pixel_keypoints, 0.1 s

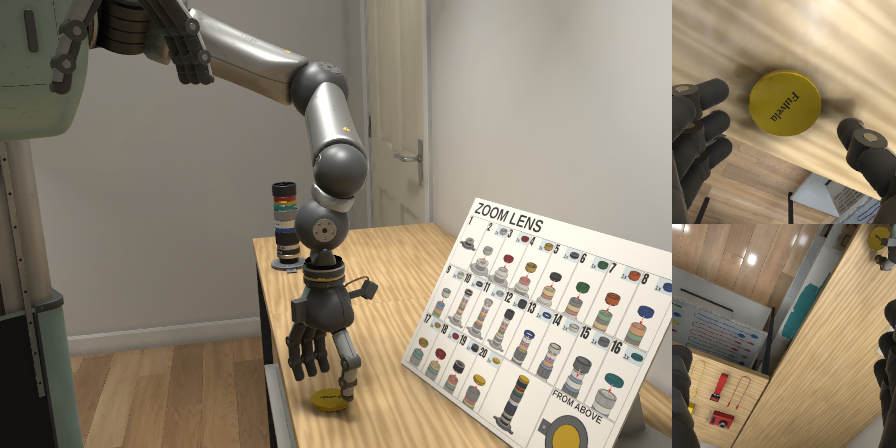R -215 -159 736, 4 97 24, 77 -19 61, 126, tips 0 -75 145, 23 74 147, 0 74 147, -23 74 147. L -11 226 1032, 4 97 25, 57 18 -80, 75, tips 0 47 145, 23 -45 147, 0 -45 147, -23 -45 146. Base. Camera 1363, -5 -97 -24

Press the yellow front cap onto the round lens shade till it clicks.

R283116499228282499358270499 L491636502511766507477732501t500494500i500503500m500503500r500503500 B500500500
